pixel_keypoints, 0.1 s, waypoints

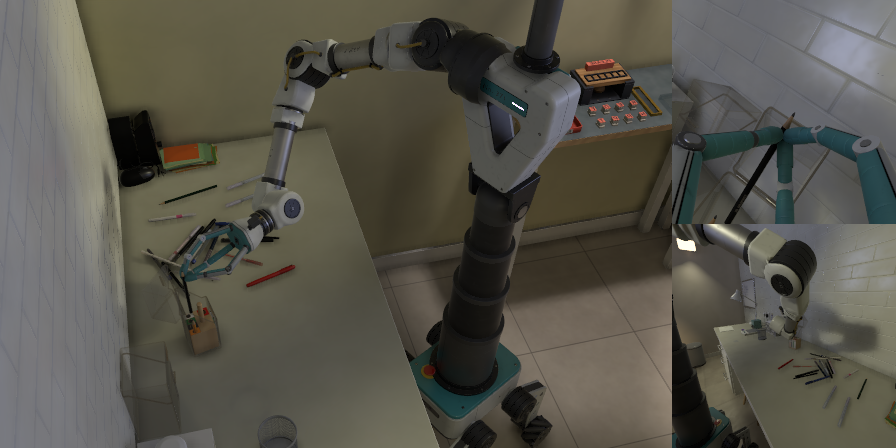R -326 111 1692, -70 52 -50, -72 -50 49, 0, tips 0 -8 199, 4 4 199, -5 4 199. Base. Camera 1554, 0 -69 -72

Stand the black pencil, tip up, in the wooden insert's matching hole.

R392534503353580504349575502t500507498i492494496m509494496 B500501500
